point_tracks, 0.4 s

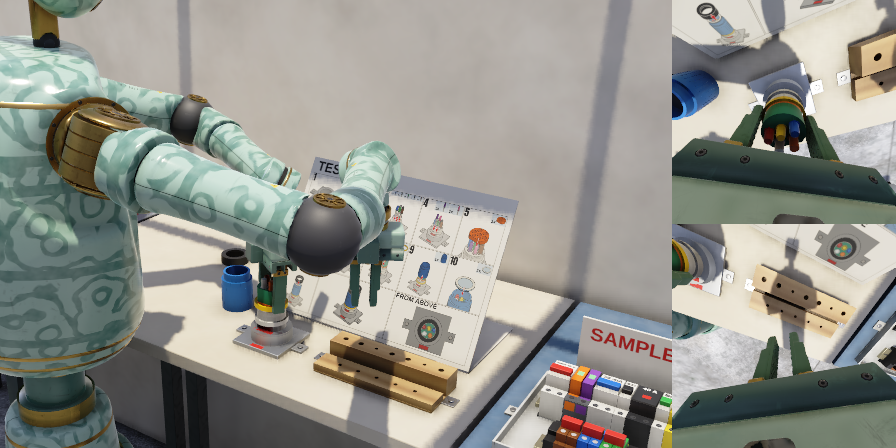R 44 115 1320, -3 93 37, 100 1 4, 17. L -112 130 1472, -6 93 36, 41 35 -84, 57. Base. Camera 748, 2 -93 -37
0: (366.3, 225.4, 1.276)
1: (351.3, 296.2, 1.319)
2: (374.8, 296.4, 1.321)
10: (272.7, 233.4, 1.429)
11: (278.5, 306.6, 1.439)
12: (263.3, 288.0, 1.504)
base: (0.000, 0.000, 0.000)

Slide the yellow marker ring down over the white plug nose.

0: (366.2, 225.2, 1.276)
1: (351.2, 296.0, 1.320)
2: (374.6, 296.3, 1.321)
10: (273.3, 235.6, 1.432)
11: (277.8, 307.9, 1.444)
12: (264.0, 291.1, 1.503)
